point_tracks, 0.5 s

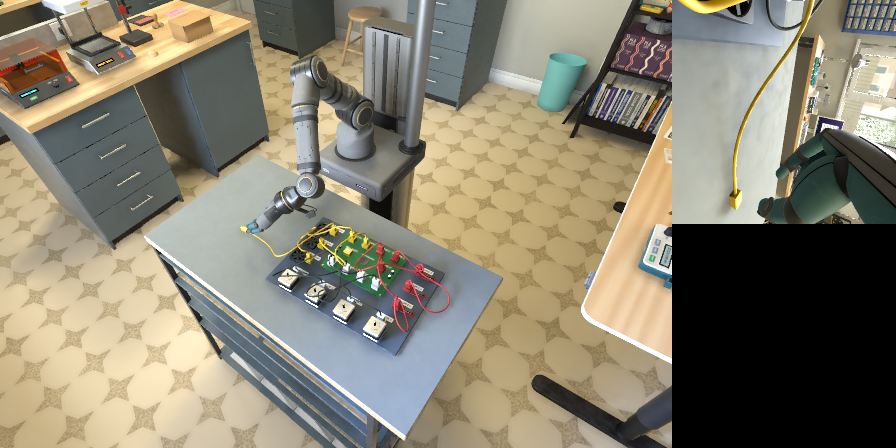R -235 2 1165, -62 13 77, -54 63 -55, 14, tips 13 20 105, 13 58 106, 5 37 62. Base. Camera 1758, -5 -68 -73
0: (274.6, 217.5, 1.072)
1: (257.2, 219.8, 1.174)
2: (249.3, 227.4, 1.155)
3: (0.013, 0.020, 0.105)
4: (0.013, 0.058, 0.106)
5: (0.005, 0.037, 0.062)
base: (0.000, 0.000, 0.000)

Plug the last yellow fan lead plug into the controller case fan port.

0: (273.0, 221.3, 1.083)
1: (256.5, 222.7, 1.186)
2: (248.5, 230.2, 1.168)
3: (0.013, 0.021, 0.104)
4: (0.013, 0.059, 0.106)
